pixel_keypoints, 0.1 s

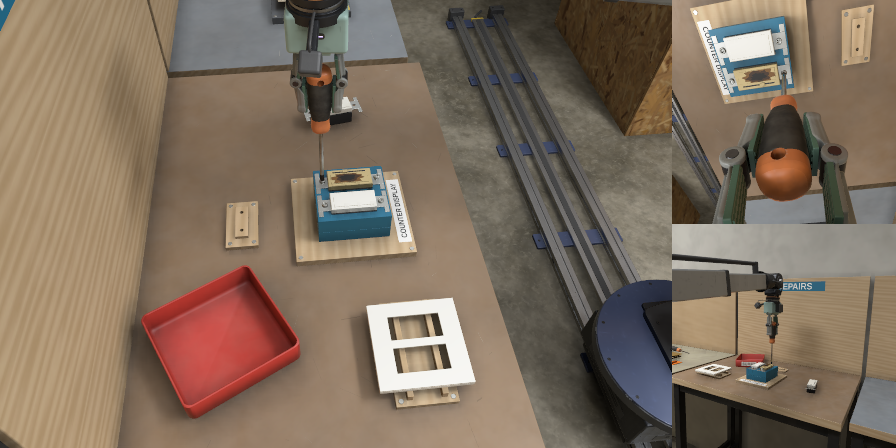R -21 -164 752, 0 62 78, -100 -1 1, 32. Base. Camera 700, 0 -63 -77

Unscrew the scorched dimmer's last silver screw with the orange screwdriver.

R481191504488310509477319497
